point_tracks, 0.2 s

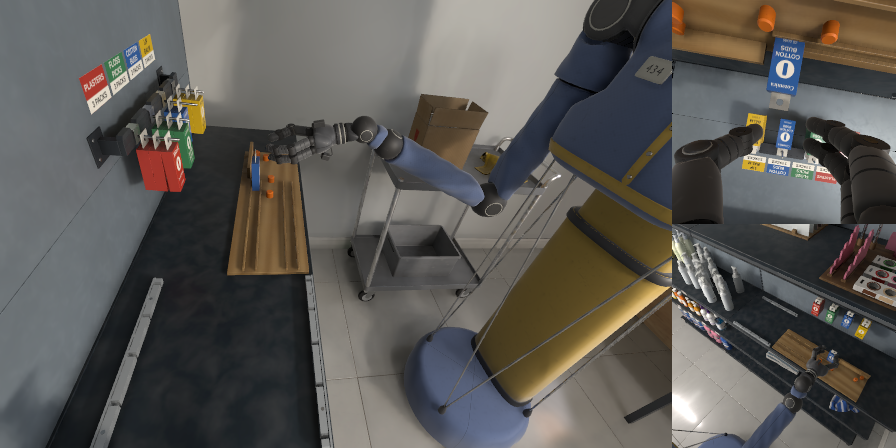R -178 -231 910, -99 16 -1, 13 72 -68, 54, tips 0 -39 177, 15 38 178, -15 37 178. Base. Camera 583, 14 -77 -63
0: (314.5, 136.7, 0.912)
1: (273.6, 136.5, 0.935)
2: (273.5, 150.6, 0.885)
3: (0.000, -0.039, 0.177)
4: (0.015, 0.038, 0.178)
5: (-0.015, 0.037, 0.178)
base: (0.000, 0.000, 0.000)

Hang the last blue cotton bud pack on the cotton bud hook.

0: (313.0, 143.3, 0.937)
1: (273.2, 142.9, 0.960)
2: (273.2, 157.0, 0.910)
3: (0.000, -0.039, 0.176)
